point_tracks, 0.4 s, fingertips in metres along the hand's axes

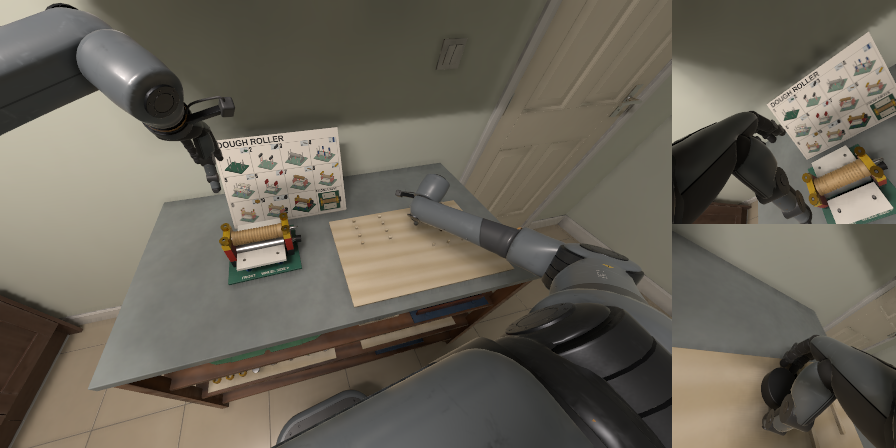R 308 -39 841, 6 69 72, 39 -68 62, 70, tips 17 4 124, 27 90 125, 6 90 125, -13 40 67. L -261 -116 484, 0 68 74, 37 68 -63, 96, tips 17 13 122, 29 -106 123, 6 -107 125, -18 -107 121. Base. Head -22 47. Camera 619, 0 -68 -74
0: (424.7, 186.6, 0.755)
1: (415.4, 220.7, 0.813)
2: (419.4, 205.1, 0.869)
3 thumb: (0.017, 0.004, 0.124)
4 index: (0.027, 0.090, 0.125)
5 middle: (0.006, 0.090, 0.125)
6 ring: (-0.013, 0.040, 0.067)
10: (186.1, 110.8, 0.396)
11: (214.3, 184.7, 0.448)
12: (212.4, 155.8, 0.520)
13 thumb: (0.017, 0.013, 0.122)
14 index: (0.029, -0.106, 0.123)
15 middle: (0.006, -0.107, 0.125)
16 ring: (-0.018, -0.107, 0.121)
base: (0.000, 0.000, 0.000)
head: (-0.383, 0.827)

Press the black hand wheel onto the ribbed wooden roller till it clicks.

0: (424.6, 186.6, 0.755)
1: (416.0, 218.2, 0.822)
2: (418.8, 207.3, 0.861)
3 thumb: (0.017, 0.018, 0.124)
4 index: (0.026, 0.075, 0.125)
5 middle: (0.006, 0.076, 0.125)
6 ring: (-0.013, 0.040, 0.066)
10: (186.1, 110.9, 0.396)
11: (214.3, 184.8, 0.448)
12: (212.4, 155.8, 0.520)
head: (-0.384, 0.827)
